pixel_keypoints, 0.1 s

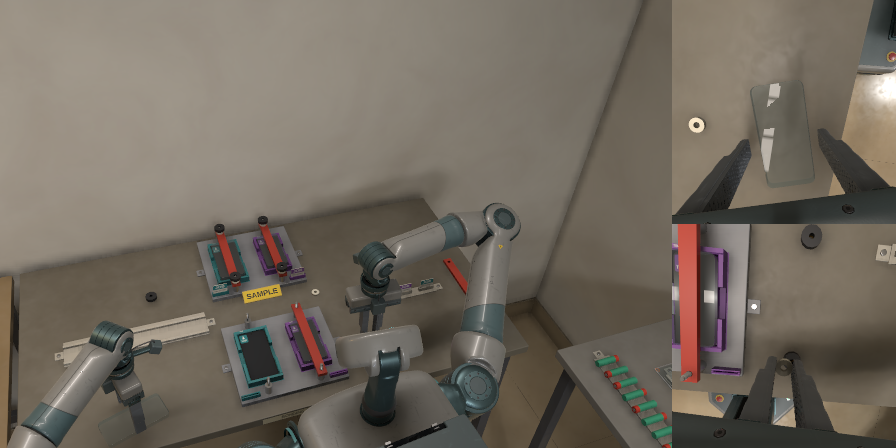R 85 281 1657, -3 76 65, 96 -16 24, 21. L -478 439 1514, -5 76 65, 60 54 -59, 88. Base. Camera 1379, 5 -76 -65

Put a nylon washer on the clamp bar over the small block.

R511626477506676480513674477 L288732500306803500287754500 B500500500
